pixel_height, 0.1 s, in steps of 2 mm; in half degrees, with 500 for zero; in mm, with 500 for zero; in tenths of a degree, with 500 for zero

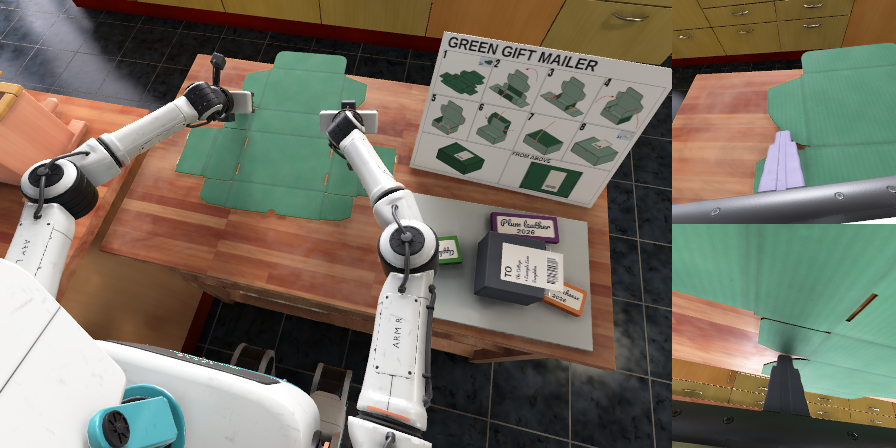R 0 757 631, 5 67 74, -100 1 5, 0. L -290 757 681, 5 75 66, 100 1 -8, 0. Base. Camera 1614, -5 92 38, 100 5 0

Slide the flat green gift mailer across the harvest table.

R344125425492498502500 L248112425493503500500 B500500500
